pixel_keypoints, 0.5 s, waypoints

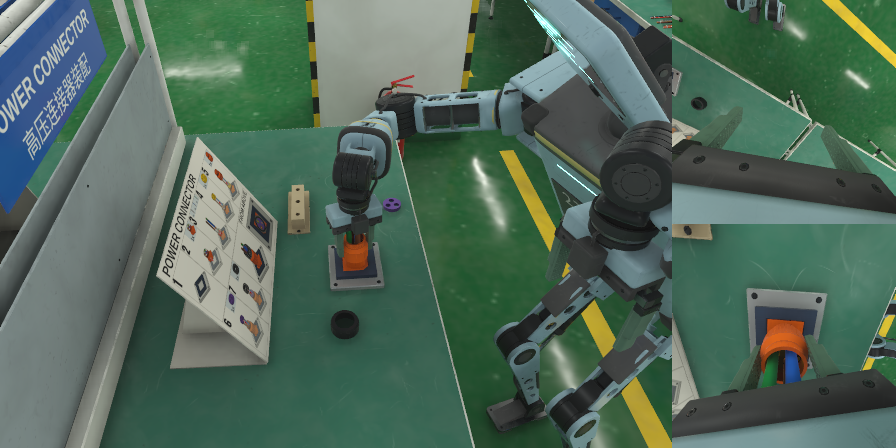R 41 51 1199, 3 75 66, 94 -25 23, 57. L 311 99 664, 3 75 66, 38 60 -70, 110. Base. Camera 898, -3 -75 -66

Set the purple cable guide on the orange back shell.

R517470496498539496536524498 L778511501788677501714566501 B500500500
